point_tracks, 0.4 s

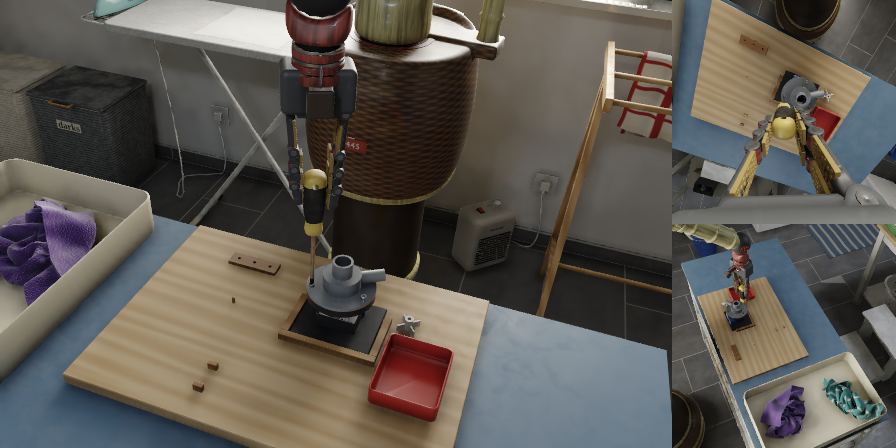R -29 -48 874, -4 81 59, 99 -3 11, 31. Camera 759, 4 -81 -59
0: (315.9, 107.0, 0.803)
1: (295.2, 188.0, 0.871)
2: (332.4, 187.0, 0.877)

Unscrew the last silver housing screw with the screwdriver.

0: (320.0, 108.9, 0.808)
1: (313.9, 192.1, 0.872)
2: (321.0, 185.2, 0.886)
